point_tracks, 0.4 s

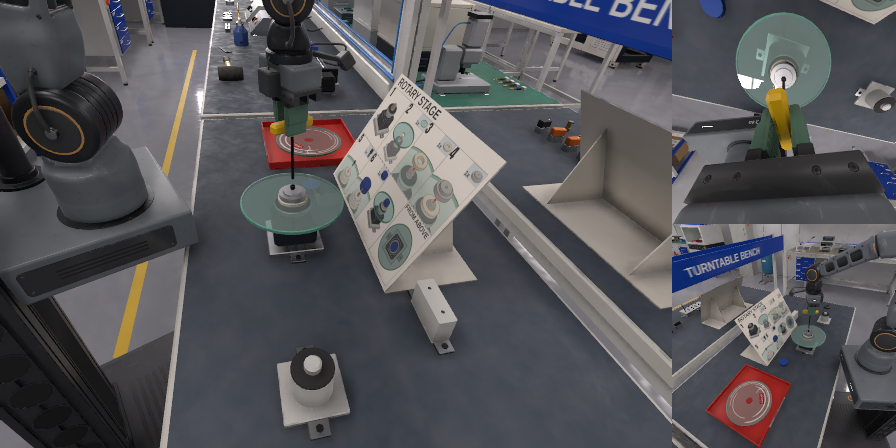R -76 -168 610, -6 78 63, 65 51 -57, 17. Base. Camera 511, 6 -78 -63
0: (288.2, 46.1, 0.534)
1: (283.6, 119.4, 0.620)
2: (296.3, 127.2, 0.599)
base: (0.000, 0.000, 0.000)

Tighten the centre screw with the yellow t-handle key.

0: (289.3, 44.1, 0.533)
1: (284.6, 121.5, 0.608)
2: (296.8, 122.2, 0.608)
